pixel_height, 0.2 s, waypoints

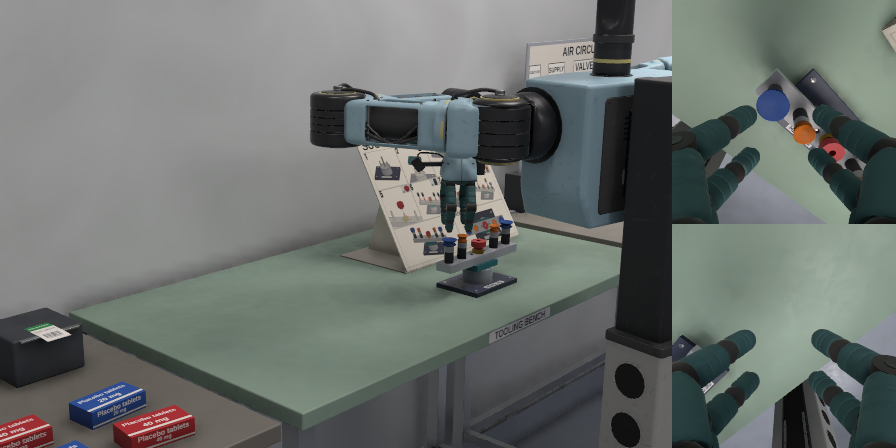R 470 452 1983, 0 100 0, 100 0 3, 40, tips 19 -28 131, 19 28 131, -19 28 131, -19 -28 131. L 234 454 1795, 0 100 0, -2 0 100, 39, tips 19 28 131, 19 -27 131, -19 -27 131, -19 28 131. Base. Camera 602, 0 25 97, 100 0 0

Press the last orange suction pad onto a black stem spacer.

R557198150500500500501t500500500i500500500m500500500r500501500 L428215168499500500501t500500500i500500500m500500500r500500500 B500500500
